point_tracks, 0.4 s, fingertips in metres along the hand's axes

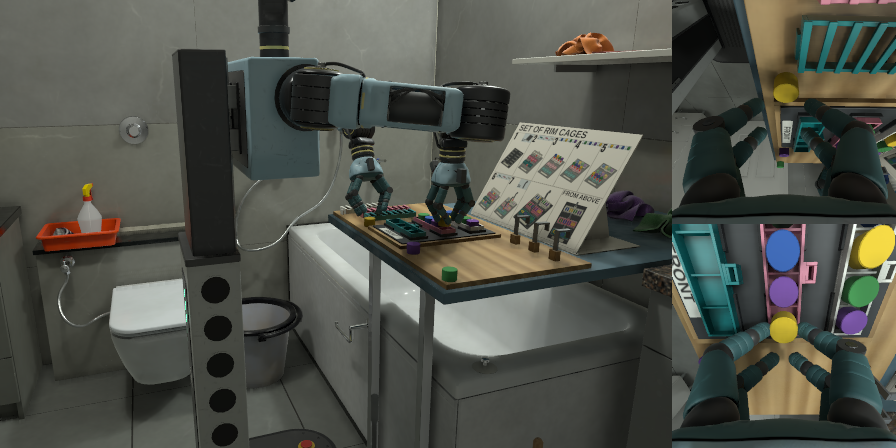R 269 -15 1269, 0 97 25, 94 -9 32, 24, tips 19 -20 131, 19 20 131, -19 13 128, -19 -13 129. L 92 -41 1390, 14 98 -15, 94 -9 33, 41, tips 19 29 131, 19 -28 131, -19 -28 131, -19 28 131. Base. Camera 380, 0 -97 -26
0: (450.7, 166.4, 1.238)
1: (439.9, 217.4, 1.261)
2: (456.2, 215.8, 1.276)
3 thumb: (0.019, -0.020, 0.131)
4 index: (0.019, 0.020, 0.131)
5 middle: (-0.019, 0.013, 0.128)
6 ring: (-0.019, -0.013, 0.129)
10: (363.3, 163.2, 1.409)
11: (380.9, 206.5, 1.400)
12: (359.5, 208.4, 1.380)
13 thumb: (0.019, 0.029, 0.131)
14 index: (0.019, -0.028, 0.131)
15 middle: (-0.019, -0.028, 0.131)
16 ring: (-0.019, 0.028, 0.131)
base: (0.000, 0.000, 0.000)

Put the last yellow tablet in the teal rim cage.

0: (450.7, 171.8, 1.241)
1: (442.6, 222.3, 1.267)
2: (453.5, 221.2, 1.276)
3 thumb: (0.019, -0.018, 0.130)
4 index: (0.019, 0.015, 0.129)
5 middle: (-0.019, 0.016, 0.130)
6 ring: (-0.019, -0.016, 0.130)
10: (364.1, 170.6, 1.413)
11: (379.8, 214.0, 1.403)
12: (362.2, 215.6, 1.387)
13 thumb: (0.019, 0.024, 0.131)
14 index: (0.019, -0.023, 0.131)
15 middle: (-0.019, -0.023, 0.131)
16 ring: (-0.019, 0.023, 0.131)
base: (0.000, 0.000, -0.001)
